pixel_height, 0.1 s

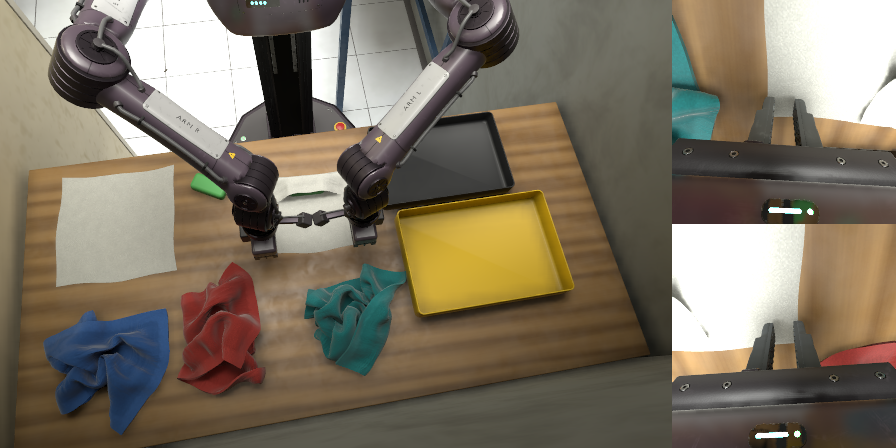R -118 981 295, 0 100 0, 15 0 -99, 20. L 82 980 323, 0 100 0, -15 0 99, 20. Base. Camera 1012, 3 94 33, 100 -3 0

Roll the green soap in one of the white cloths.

R267242030 L357232030 B500500500
